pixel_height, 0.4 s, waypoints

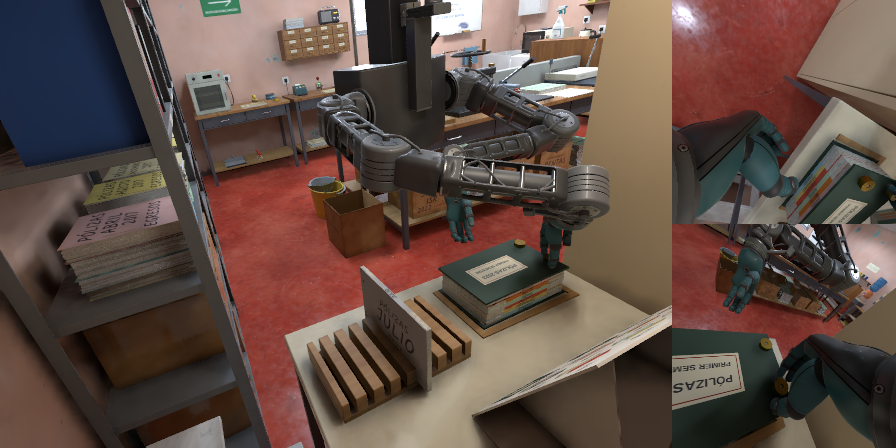R 414 481 684, 0 100 0, 34 0 94, 33, tips 15 23 124, 24 70 125, 6 71 125, -10 40 66. L 304 508 879, -3 25 -97, -1 -97 -24, 41, tips 15 -19 124, 21 -74 125, 4 -75 125, -13 -75 121. Base. Camera 569, -6 45 89, 99 12 0

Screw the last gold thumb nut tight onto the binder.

R550255086500421501501t500500500i500500500m499500500r500500500 L469230060500500500499t500501500i500500500m500499500r500500500 B500500500
